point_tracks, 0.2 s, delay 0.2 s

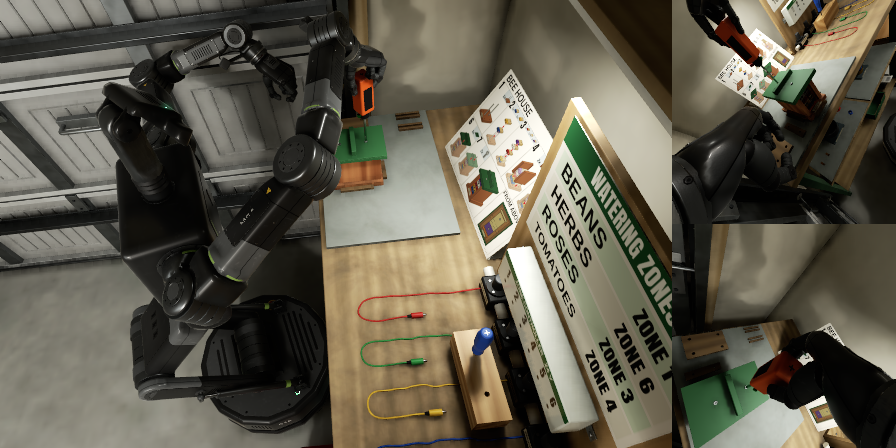R 70 -343 1073, 8 57 82, 74 -58 33, 36, tips 20 19 124, 23 71 125, 5 69 125, -10 43 56, -22 42 51. L -152 -369 1297, 20 61 76, -85 -28 45, 10, tips 18 -29 106, 18 -64 108, 6 -43 74, -10 -40 66, -21 -39 59. Base. Camera 1015, -9 -57 -81
0: (361.5, 40.8, 0.975)
1: (355.0, 90.4, 1.063)
2: (371.1, 79.7, 1.082)
3: (0.020, 0.019, 0.124)
4: (0.023, 0.071, 0.125)
5: (0.005, 0.069, 0.125)
6: (-0.010, 0.043, 0.056)
7: (-0.022, 0.042, 0.051)
10: (271.9, 64.5, 1.205)
11: (280.4, 99.5, 1.303)
12: (288.3, 101.0, 1.290)
13: (0.018, -0.029, 0.106)
14: (0.018, -0.064, 0.108)
15: (0.006, -0.043, 0.074)
16: (-0.010, -0.040, 0.066)
17: (-0.021, -0.039, 0.059)
base: (0.000, 0.000, 0.000)

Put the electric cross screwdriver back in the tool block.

0: (361.4, 32.6, 0.954)
1: (357.0, 82.3, 1.046)
2: (369.0, 74.4, 1.059)
3: (0.018, 0.052, 0.114)
4: (0.022, 0.054, 0.120)
5: (0.005, 0.056, 0.120)
6: (-0.011, 0.042, 0.056)
7: (-0.021, 0.041, 0.051)
10: (271.9, 64.6, 1.205)
11: (280.4, 99.5, 1.303)
12: (288.4, 101.1, 1.290)
15: (0.006, -0.043, 0.073)
